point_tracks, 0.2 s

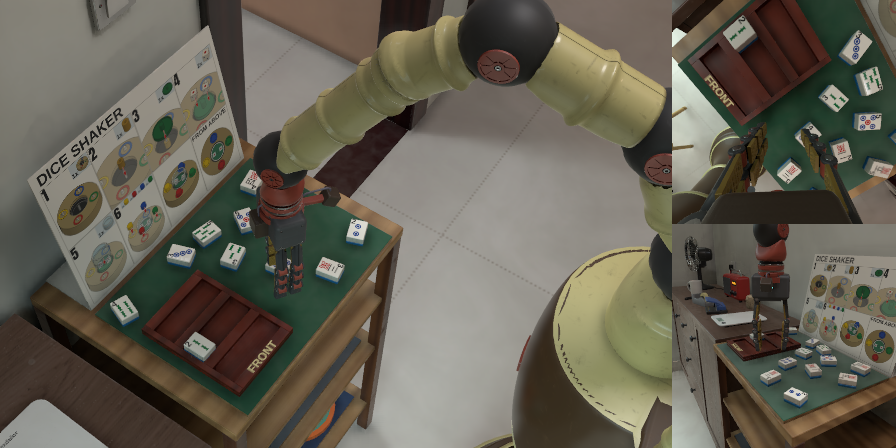R -92 77 1599, -5 61 79, -38 -74 55, 54. Camera 1396, 4 -61 -79
0: (280.0, 225.6, 1.504)
1: (287.4, 287.4, 1.579)
2: (271.6, 252.8, 1.619)

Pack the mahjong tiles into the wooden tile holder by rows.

0: (304.6, 207.8, 1.528)
1: (307.5, 270.0, 1.602)
2: (298.9, 234.7, 1.645)
